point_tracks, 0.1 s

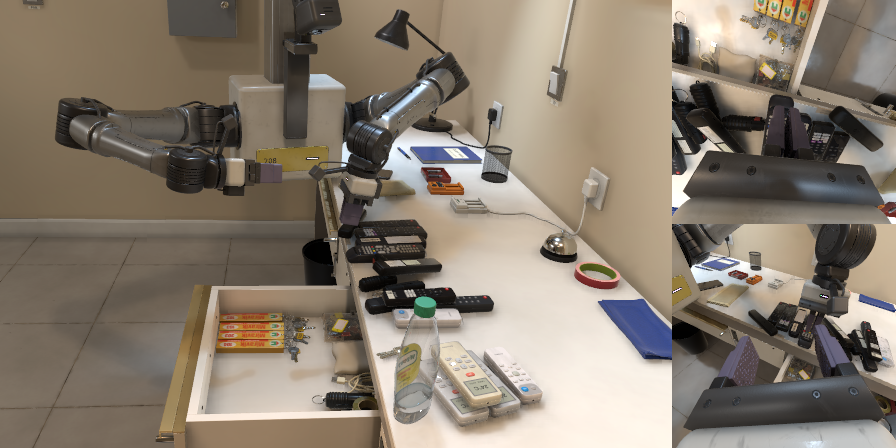R -143 -107 1250, 85 -2 52, 52 10 -85, 70. L 30 -14 1294, -23 90 37, -18 -41 89, 5. Camera 793, 5 -91 -41
0: (211.8, 170.4, 1.187)
1: (258.1, 171.6, 1.288)
2: (276.2, 172.6, 1.211)
10: (362.3, 164.9, 1.250)
11: (347.5, 214.4, 1.305)
12: (349.8, 219.0, 1.283)

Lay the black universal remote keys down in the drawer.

0: (211.6, 170.4, 1.187)
1: (258.0, 171.6, 1.288)
2: (276.1, 172.6, 1.211)
10: (354.3, 175.8, 1.256)
11: (345.1, 221.4, 1.333)
12: (350.8, 233.8, 1.275)
